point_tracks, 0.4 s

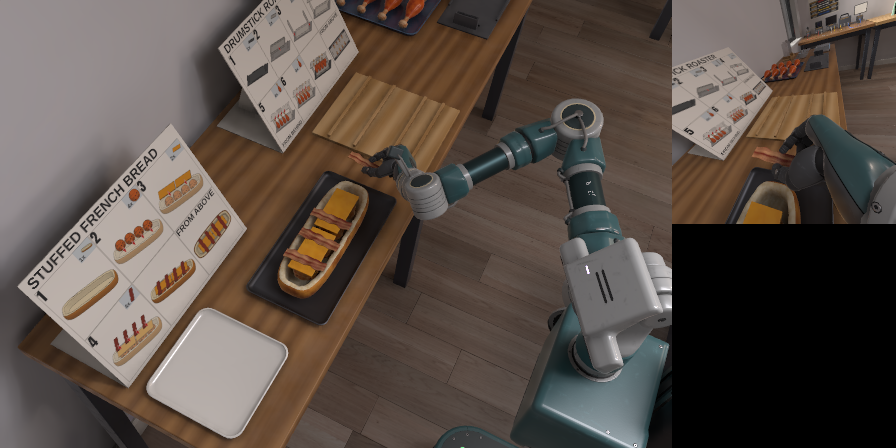R 76 -131 1445, -71 4 70, 46 -72 52, 8, tips 15 31 124, 15 62 125, 6 45 63, -11 43 56, -22 42 51. Base. Camera 1212, 3 -58 -82
0: (412.8, 157.6, 1.361)
1: (366.7, 168.0, 1.438)
2: (372.2, 159.6, 1.452)
3: (0.015, 0.031, 0.124)
4: (0.015, 0.062, 0.125)
5: (0.006, 0.045, 0.063)
6: (-0.011, 0.043, 0.056)
7: (-0.022, 0.042, 0.051)
base: (0.000, 0.000, 0.000)

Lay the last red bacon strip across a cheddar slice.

0: (395.2, 186.0, 1.331)
1: (348.9, 192.5, 1.408)
2: (353.1, 186.1, 1.418)
3: (0.016, 0.040, 0.122)
4: (0.017, 0.053, 0.122)
5: (0.006, 0.045, 0.062)
6: (-0.011, 0.044, 0.055)
7: (-0.022, 0.041, 0.051)
